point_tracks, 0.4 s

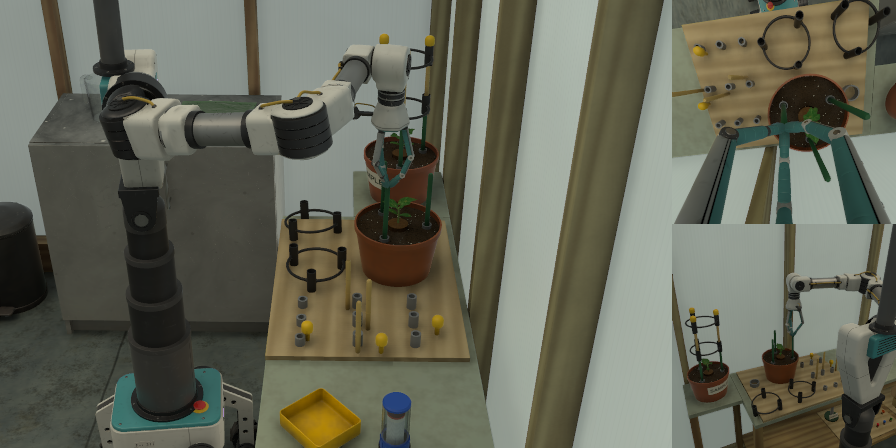R 120 -97 2029, 0 85 52, 61 -41 67, 0, tips 0 -4 200, 6 4 200, -5 3 200. Base. Camera 2074, 0 -85 -52
0: (388.7, 134.4, 1.966)
1: (384.3, 182.8, 2.022)
2: (389.3, 179.6, 2.036)
3: (0.000, -0.004, 0.200)
4: (0.006, 0.004, 0.200)
5: (-0.005, 0.003, 0.200)
base: (0.000, 0.000, 0.000)

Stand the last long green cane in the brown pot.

0: (387.9, 143.2, 1.977)
1: (379.0, 194.2, 2.021)
2: (392.8, 185.0, 2.059)
3: (0.000, 0.021, 0.188)
4: (-0.023, -0.013, 0.184)
5: (0.025, -0.014, 0.183)
